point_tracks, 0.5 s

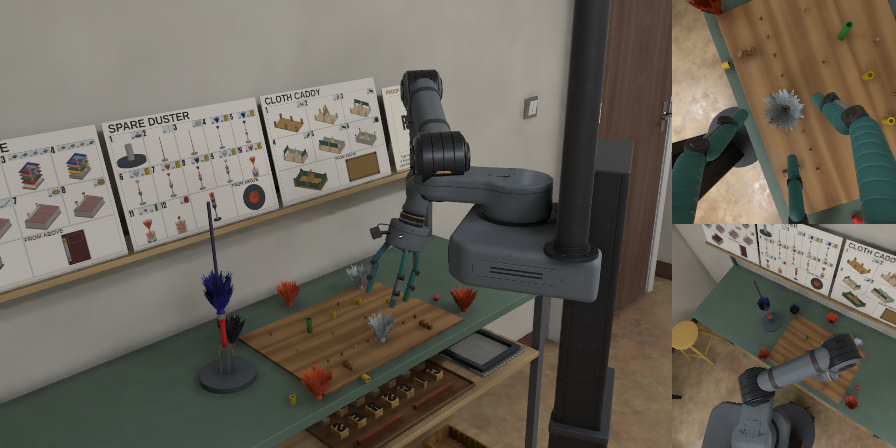R 135 188 1677, -26 95 17, -86 -31 40, 99. Base. Camera 888, -4 -94 -35
0: (400.9, 252.1, 1.657)
1: (409.0, 304.6, 1.653)
2: (367.4, 288.4, 1.701)
base: (0.000, 0.000, 0.000)

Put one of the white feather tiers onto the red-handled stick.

0: (396.9, 264.5, 1.664)
1: (404.9, 316.9, 1.660)
2: (363.6, 300.4, 1.708)
